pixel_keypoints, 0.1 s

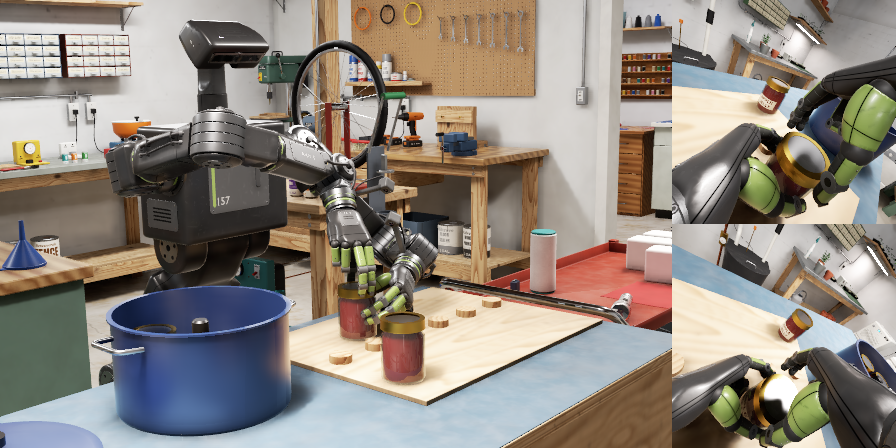R 42 109 1624, 3 99 16, 25 15 -96, 85, tips 15 -4 125, 24 95 126, 6 97 126, -10 42 58, -22 41 53. L 46 162 1634, -81 51 -28, -40 -15 90, 64, tips 16 -5 125, 24 -84 126, 7 -84 125, -10 -43 55, -22 -42 51. Base. Camera 1383, -3 -98 -17

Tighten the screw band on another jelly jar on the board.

R520493500512579501531598499t500500500i500501500m500500500r500499504l500499503 L573578500515621496531636505t501462495i498517499m499519496r500500500l501500500 B500500500
